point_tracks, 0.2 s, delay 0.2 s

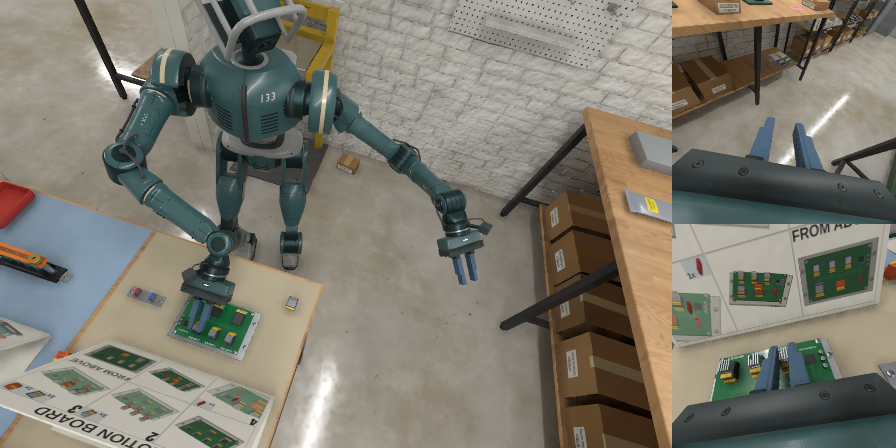R -337 244 799, -31 95 1, -95 -31 4, 13. L 353 145 885, 24 97 6, -92 24 -31, 27. Base. Camera 888, 13 -54 -83
0: (210.8, 276.8, 0.798)
1: (202.1, 326.1, 0.799)
2: (189.4, 321.7, 0.800)
10: (457.2, 233.7, 0.878)
11: (459.8, 279.6, 0.878)
12: (473.6, 274.5, 0.892)
base: (0.000, 0.000, 0.000)

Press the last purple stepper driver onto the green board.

0: (212.3, 278.8, 0.812)
1: (201.5, 326.2, 0.814)
2: (193.9, 323.6, 0.815)
10: (457.1, 233.9, 0.878)
11: (459.7, 279.9, 0.878)
12: (473.5, 274.7, 0.893)
